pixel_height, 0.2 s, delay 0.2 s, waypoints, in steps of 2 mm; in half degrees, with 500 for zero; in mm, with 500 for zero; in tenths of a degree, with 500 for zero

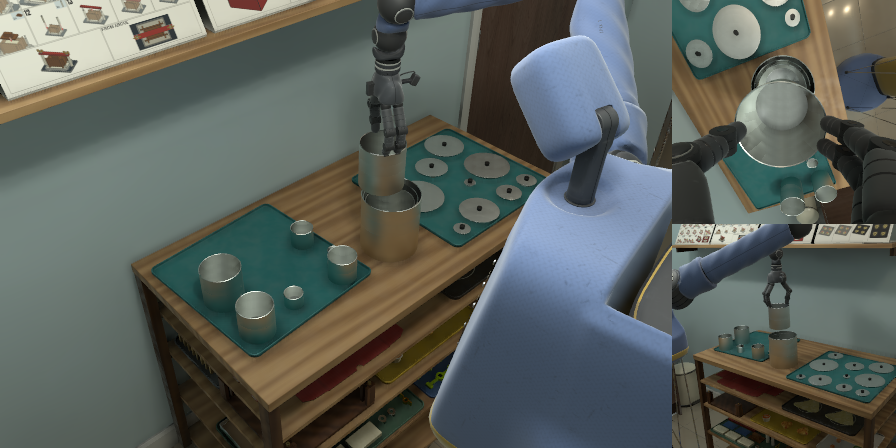R 112 880 1442, -1 100 -1, 32 0 -95, 87, tips 0 -57 177, 15 53 178, -15 53 178. Base. Camera 2081, 0 63 78, 100 1 0

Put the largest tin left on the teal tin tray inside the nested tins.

R390137595501495499486t500533495i500474496m500474496 B500499500
